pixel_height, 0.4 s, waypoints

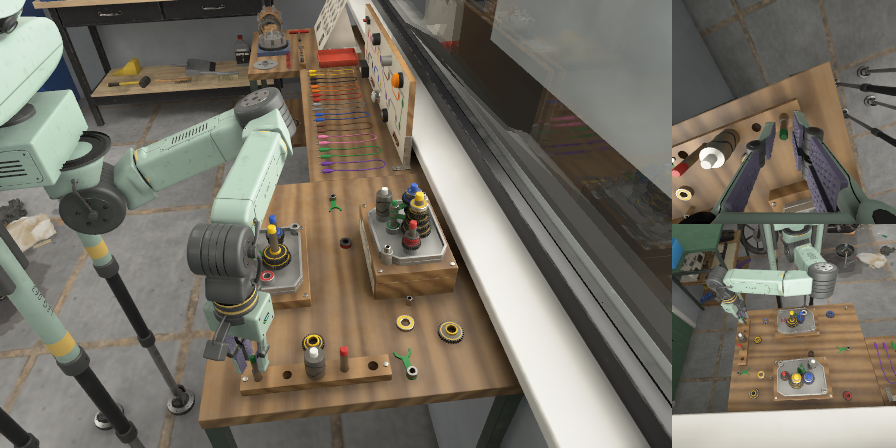R -158 630 409, 0 100 0, -96 0 28, 21. Base. Camera 708, -2 65 76, 100 3 0

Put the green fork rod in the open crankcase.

R252358076500500500479 B500500500
